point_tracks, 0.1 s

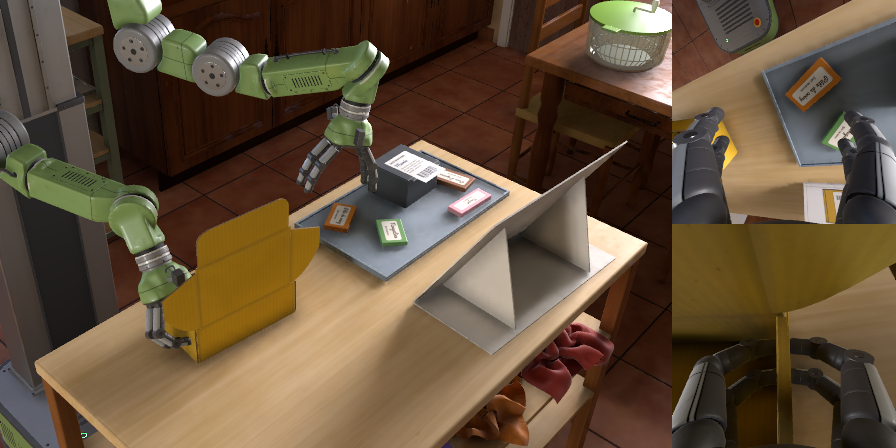R -256 212 1476, 37 92 9, -76 36 -53, 5, tips 19 -10 130, 18 11 130, -18 11 130, -18 -10 130. L 3 -85 1725, -21 88 43, 87 -3 49, 126, tips 19 75 146, 18 -75 146, -18 -75 146, -18 75 146. Base. Camera 1068, 3 -81 -59
0: (162.7, 280.7, 1.466)
1: (195.3, 340.2, 1.483)
2: (183.4, 346.3, 1.470)
3: (0.019, -0.010, 0.130)
4: (0.018, 0.011, 0.130)
5: (-0.018, 0.011, 0.130)
6: (-0.018, -0.010, 0.130)
10: (349.1, 127.9, 1.673)
11: (366.8, 181.5, 1.761)
12: (304.9, 182.2, 1.689)
13: (0.019, 0.075, 0.146)
14: (0.018, -0.075, 0.146)
15: (-0.018, -0.075, 0.146)
16: (-0.018, 0.075, 0.146)
base: (0.000, 0.000, 0.000)

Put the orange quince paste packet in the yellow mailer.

0: (162.8, 280.8, 1.466)
1: (194.4, 340.8, 1.482)
2: (184.7, 345.8, 1.471)
3: (0.019, -0.003, 0.125)
4: (0.018, -0.003, 0.122)
5: (-0.018, -0.003, 0.122)
6: (-0.018, 0.005, 0.121)
10: (347.8, 125.5, 1.679)
11: (372.8, 179.9, 1.755)
12: (304.0, 175.6, 1.726)
16: (-0.018, 0.076, 0.145)
